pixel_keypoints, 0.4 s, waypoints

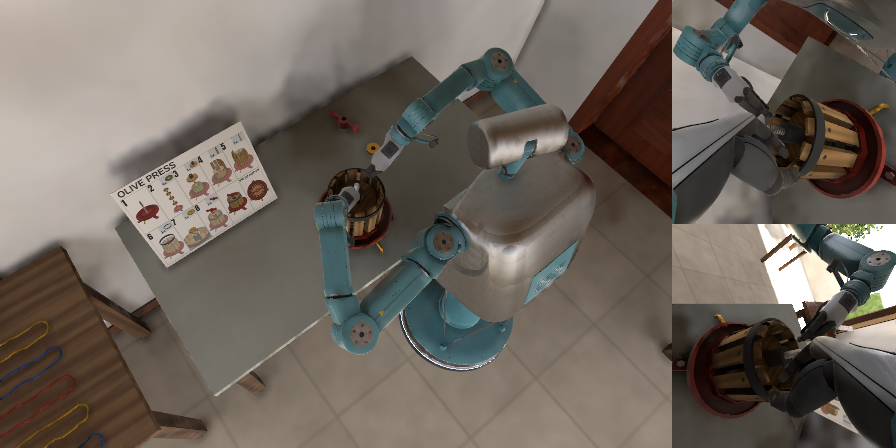R 112 -164 1349, -28 19 94, -62 72 -32, 7, tips 16 33 123, 15 67 125, 6 44 74. L 10 -48 1295, -28 19 94, -62 72 -33, 8, tips 16 -32 123, 15 -68 125, 7 -43 75. Base. Camera 2107, 1 -43 -90

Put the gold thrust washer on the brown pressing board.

R554385474541400477534413475t500494501i500500500m500500500 L517448472498472474506458476t499506501i500501500m500500500 B500500500
